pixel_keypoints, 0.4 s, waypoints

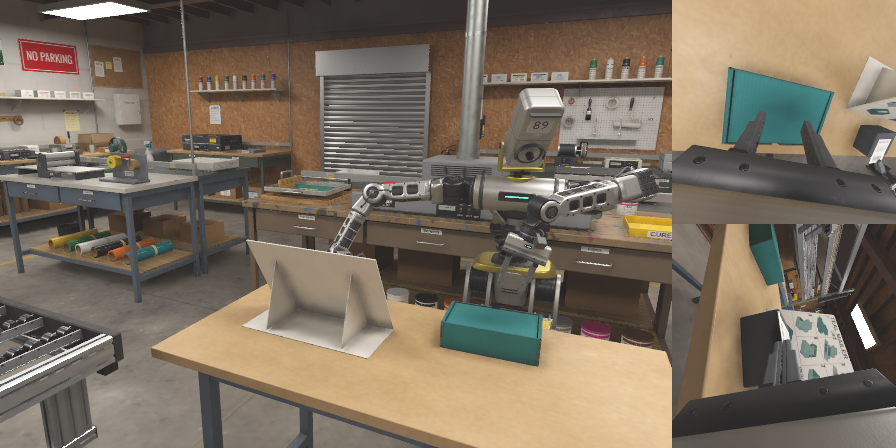R 63 184 1643, 33 27 -91, 2 -96 -28, 0. L 466 154 1241, -31 93 21, -88 -36 32, 50. Base. Camera 638, 0 -97 -23

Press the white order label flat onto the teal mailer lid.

R507543492519562490519558492 L667532509647592502654596515
